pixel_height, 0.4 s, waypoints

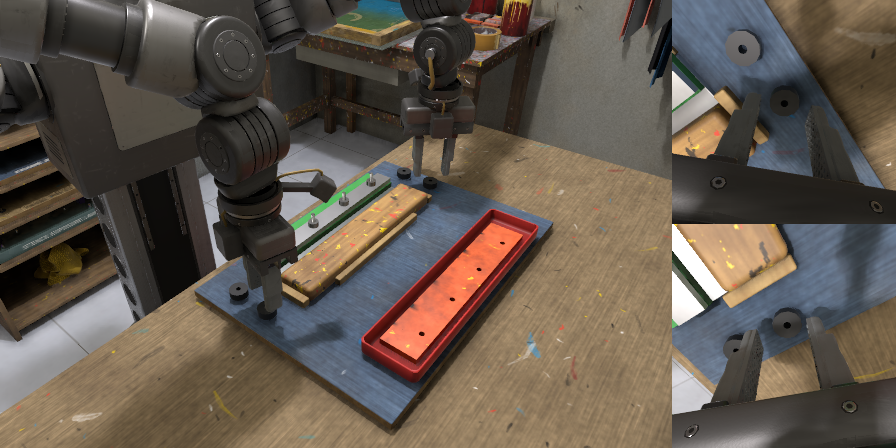R -98 450 477, 0 100 0, 55 0 -83, 37. L 157 453 781, 0 100 0, 100 0 5, 38. Camera 507, -1 59 81, 100 2 0

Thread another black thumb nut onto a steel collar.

R266305029499501500500 L429179030
